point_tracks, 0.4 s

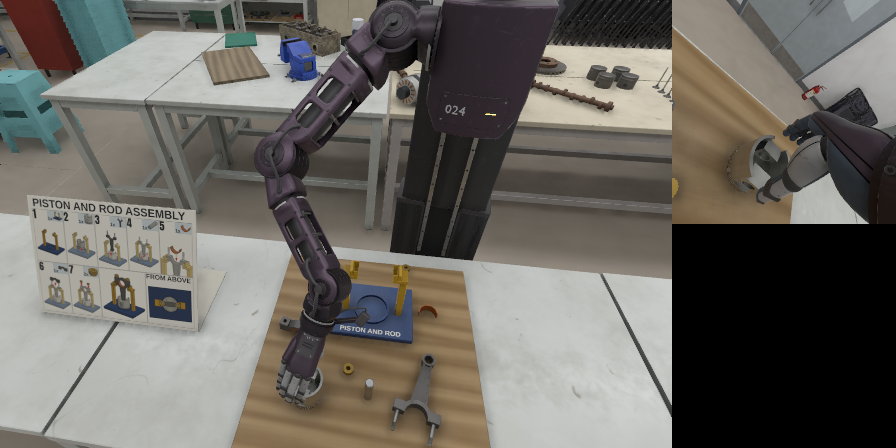R -61 299 708, -16 68 71, -35 64 -69, 75, tips 13 -2 105, 18 85 105, 3 87 105, -10 86 102, -23 82 89. Base. Camera 789, 0 -74 -68
0: (310.8, 348.6, 0.622)
1: (313.5, 353.6, 0.741)
2: (293.7, 398.7, 0.675)
3: (0.013, -0.002, 0.105)
4: (0.018, 0.085, 0.105)
5: (0.003, 0.087, 0.105)
6: (-0.010, 0.086, 0.102)
7: (-0.023, 0.082, 0.089)
base: (0.000, 0.000, 0.000)

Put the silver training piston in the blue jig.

0: (311.4, 355.4, 0.640)
1: (314.6, 358.3, 0.759)
2: (294.2, 404.4, 0.692)
3: (0.013, -0.007, 0.105)
4: (0.018, 0.084, 0.105)
5: (0.003, 0.085, 0.105)
7: (-0.024, 0.085, 0.087)
